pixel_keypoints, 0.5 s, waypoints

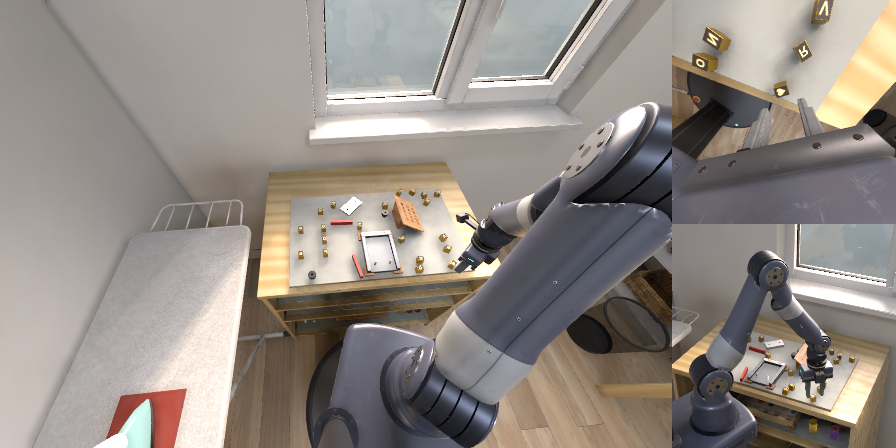R 386 120 720, 0 57 82, 70 -58 41, 41. Base. Head 15 55. Camera 724, 0 -57 -82

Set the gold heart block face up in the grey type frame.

R629530573608566564617549562 B500500500
